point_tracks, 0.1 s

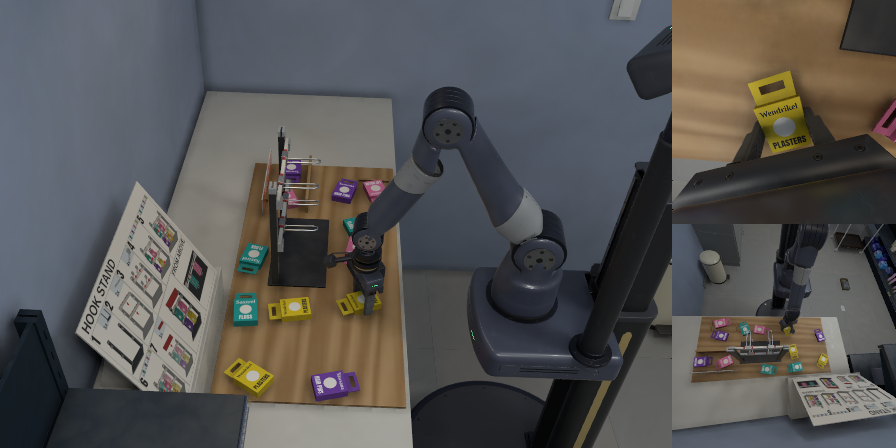R 65 186 1718, -3 76 65, -37 -62 70, 55. Base. Camera 1277, 3 -76 -65
0: (364.8, 264.1, 1.640)
1: (367.9, 310.7, 1.692)
2: (355.7, 289.2, 1.744)
base: (0.000, 0.000, 0.000)

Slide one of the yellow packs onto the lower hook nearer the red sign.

0: (365.0, 261.6, 1.635)
1: (367.9, 308.1, 1.688)
2: (356.0, 287.1, 1.739)
